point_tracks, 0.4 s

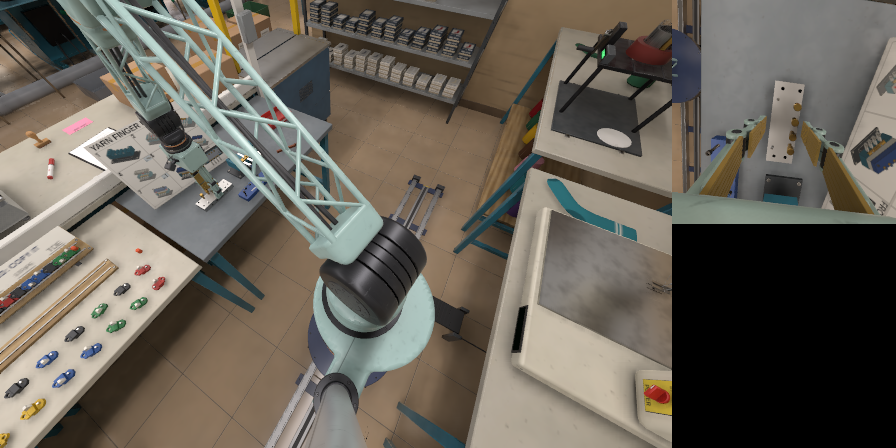R -546 -153 1000, 1 51 86, -86 -44 27, 70. Base. Camera 1653, 0 -51 -86
0: (195.7, 168.4, 0.897)
1: (217.8, 192.2, 0.988)
2: (203.1, 184.1, 1.012)
base: (0.000, 0.000, 0.000)

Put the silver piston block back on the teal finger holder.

0: (198.8, 172.5, 0.916)
1: (219.9, 195.5, 1.007)
2: (205.3, 187.3, 1.031)
